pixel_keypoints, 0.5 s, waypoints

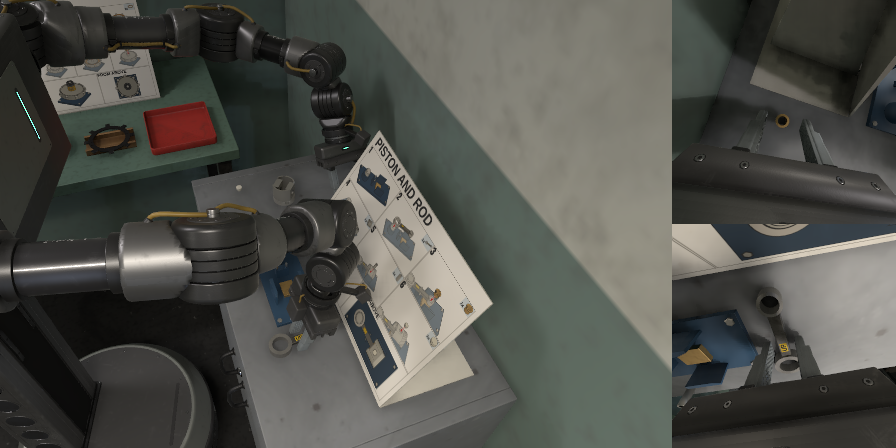R -69 214 988, -31 72 63, 41 69 -59, 30. L 30 -75 1192, 18 91 37, -90 31 -32, 46. Camera 898, 4 -66 -75

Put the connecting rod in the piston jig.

R481603493461656485465669503 L503373500499455500524443500
